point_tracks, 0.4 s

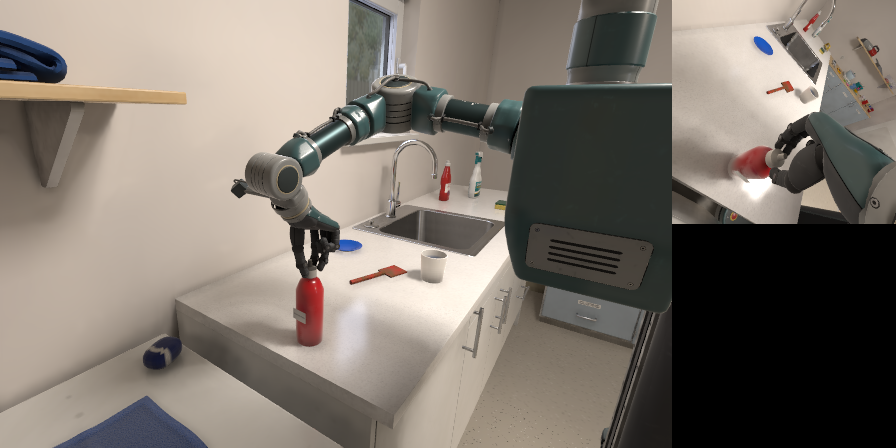R -46 84 730, 7 97 24, 52 -24 82, 25, tips 15 20 124, 24 60 125, 6 59 125, -10 41 66, -21 39 59. Camera 1375, 3 -96 -29
0: (306.9, 206.2, 0.700)
1: (305.4, 268.6, 0.711)
2: (318.3, 261.1, 0.748)
3: (0.015, 0.020, 0.124)
4: (0.024, 0.060, 0.125)
5: (0.006, 0.059, 0.125)
6: (-0.010, 0.041, 0.066)
7: (-0.021, 0.039, 0.059)

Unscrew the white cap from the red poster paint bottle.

0: (306.8, 206.2, 0.700)
1: (307.9, 267.2, 0.718)
2: (315.9, 262.5, 0.741)
3: (0.015, 0.027, 0.124)
4: (0.023, 0.060, 0.125)
5: (0.007, 0.055, 0.124)
6: (-0.010, 0.041, 0.065)
